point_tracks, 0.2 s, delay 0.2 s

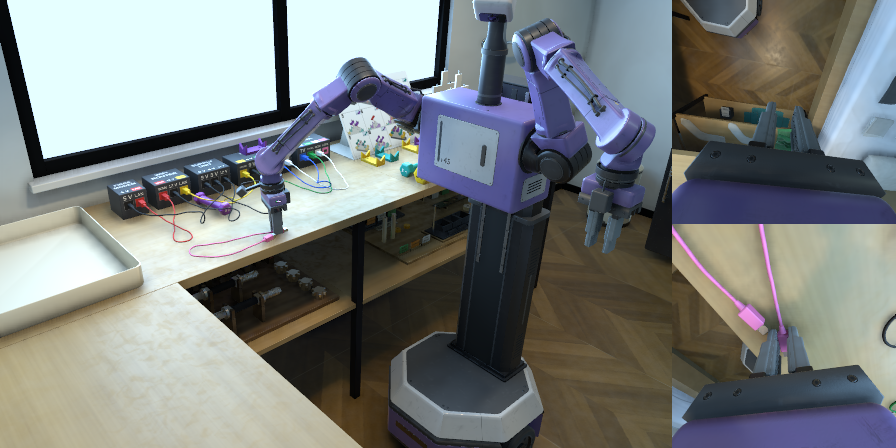R -174 12 1726, 5 88 47, -39 -41 82, 15. L 497 34 1107, 0 89 45, 64 35 -69, 24. Base. Camera 801, 0 -89 -45
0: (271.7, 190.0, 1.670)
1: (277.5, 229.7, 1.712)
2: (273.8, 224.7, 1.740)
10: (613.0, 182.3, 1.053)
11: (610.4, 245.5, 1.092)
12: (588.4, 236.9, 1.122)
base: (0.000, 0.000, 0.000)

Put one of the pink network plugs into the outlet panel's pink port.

0: (271.5, 183.9, 1.662)
1: (276.4, 222.9, 1.709)
2: (274.3, 220.1, 1.726)
10: (613.0, 182.2, 1.053)
11: (610.4, 245.4, 1.092)
12: (588.4, 236.8, 1.122)
